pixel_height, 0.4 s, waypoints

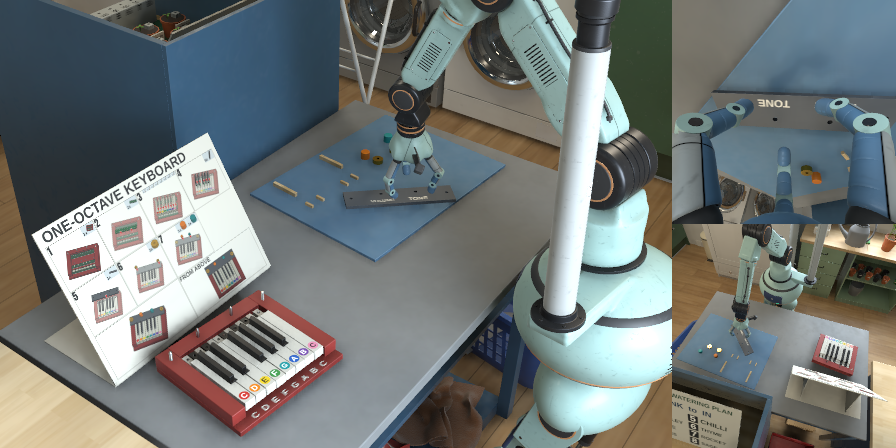R 180 1088 1662, 7 99 13, -92 1 38, 78, tips 0 -47 146, 41 24 146, -40 23 147. Base. Camera 1140, 1 59 81, 100 -1 0

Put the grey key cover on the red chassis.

R404182052499563512501t500500500i500500500m500500500 B500500500
